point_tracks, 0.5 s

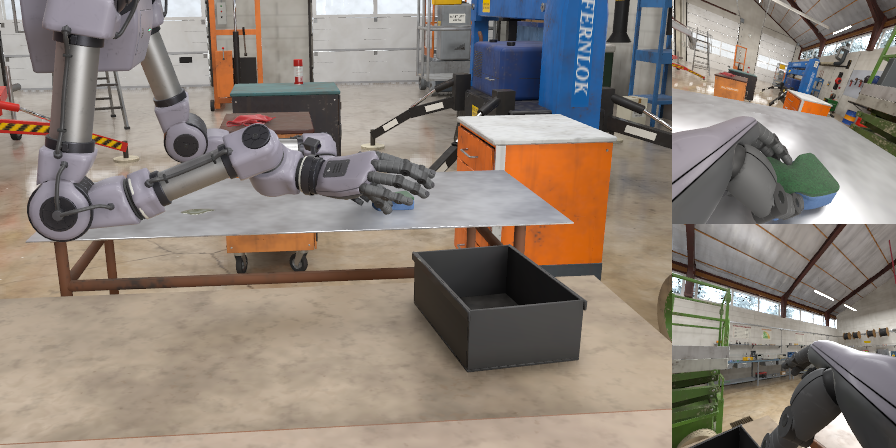R 111 -48 1181, 84 47 28, 48 -38 -79, 96, tips 15 -12 123, 26 105 124, 5 106 125, -16 106 122, -40 102 103. L 123 -65 1850, 79 51 34, 14 39 -91, 37, tips 15 -16 125, 22 -68 126, 5 -69 127, -11 -40 65, -27 -38 58. Base. Camera 1417, -1 -96 -29
0: (341.7, 155.2, 1.148)
1: (385.0, 207.2, 1.227)
2: (425.3, 177.1, 1.135)
3: (0.015, -0.012, 0.123)
4: (0.026, 0.105, 0.124)
5: (0.005, 0.106, 0.125)
6: (-0.016, 0.106, 0.122)
7: (-0.040, 0.102, 0.103)
10: (346.4, 171.4, 1.809)
11: (386.4, 201.3, 1.824)
12: (381.8, 193.1, 1.876)
13: (0.015, -0.016, 0.125)
14: (0.022, -0.068, 0.126)
15: (0.005, -0.069, 0.127)
16: (-0.011, -0.040, 0.065)
17: (-0.027, -0.038, 0.058)
base: (0.000, 0.000, 0.000)

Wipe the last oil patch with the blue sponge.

10: (357.1, 169.1, 1.839)
11: (395.7, 197.4, 1.861)
12: (392.2, 191.6, 1.899)
13: (0.015, -0.025, 0.124)
14: (0.022, -0.064, 0.126)
15: (0.005, -0.064, 0.125)
16: (-0.011, -0.040, 0.064)
